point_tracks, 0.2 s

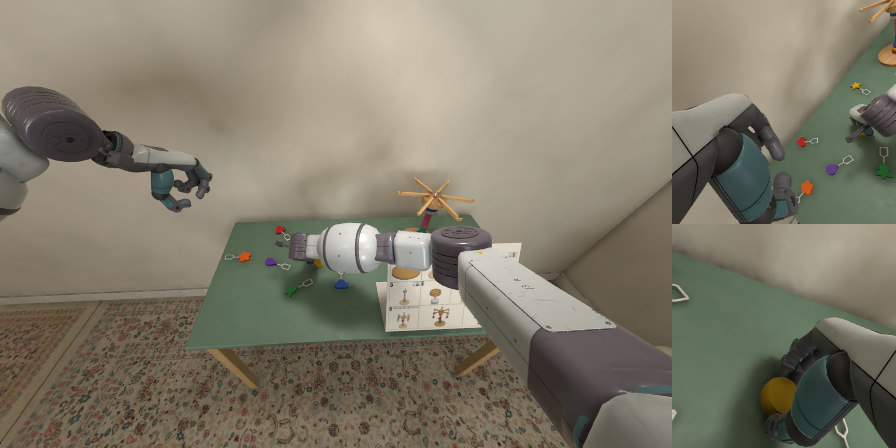R -76 157 952, -1 73 69, 46 -61 65, 47, tips 21 23 153, 34 90 155, 9 91 154. L -354 -55 557, -1 72 69, -35 65 -68, 8, tips 24 -38 133, 26 -78 135, 9 -54 92. Base. Head -2 43. Camera 788, 0 -73 -69
0: (315.7, 241.1, 0.870)
1: (313.0, 265.8, 0.930)
2: (321.2, 254.5, 0.974)
3: (0.021, 0.023, 0.153)
4: (0.034, 0.090, 0.155)
5: (0.009, 0.091, 0.154)
10: (168.5, 156.1, 0.475)
11: (188.5, 204.2, 0.548)
12: (197.2, 197.8, 0.567)
13: (0.024, -0.038, 0.133)
14: (0.026, -0.078, 0.135)
15: (0.009, -0.054, 0.092)
base: (0.000, 0.000, 0.000)
head: (-0.042, 0.756)

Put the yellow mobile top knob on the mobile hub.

0: (315.7, 241.2, 0.870)
1: (314.1, 264.4, 0.936)
2: (320.2, 255.9, 0.969)
3: (0.022, 0.037, 0.151)
4: (0.033, 0.083, 0.153)
5: (0.009, 0.084, 0.152)
10: (168.7, 156.2, 0.475)
11: (188.7, 204.2, 0.548)
12: (197.3, 197.8, 0.567)
15: (0.009, -0.054, 0.093)
